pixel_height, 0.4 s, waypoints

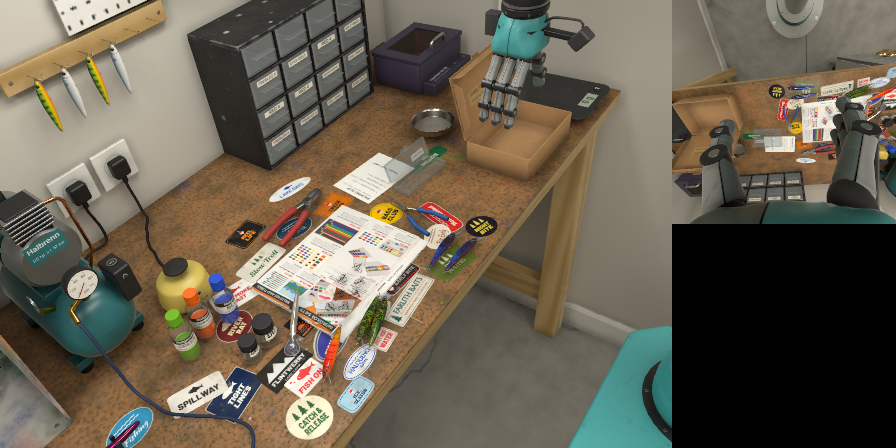R 202 435 735, 0 100 0, -67 0 -74, 104, tips 0 -61 122, 19 58 124, 0 58 124, -19 58 124. Camera 744, -9 65 75, 99 14 0

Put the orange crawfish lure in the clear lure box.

R466151259500535500471t500514500i500482500m500482500r500482500
